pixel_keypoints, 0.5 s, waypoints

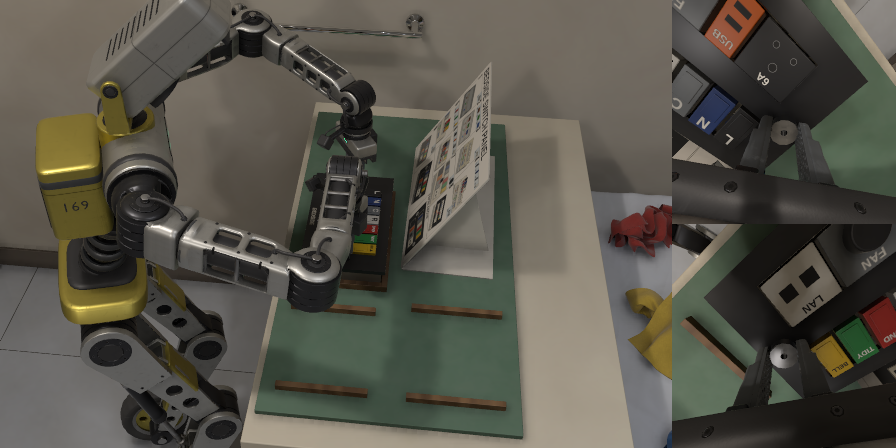R 14 58 1758, -1 74 67, 52 -57 63, 27. L 42 -107 1941, -1 74 67, -42 -62 67, 25. Base. Camera 1311, 1 -74 -67

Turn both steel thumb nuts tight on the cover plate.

R507474500496542507516539493 L519362500521419499515434501
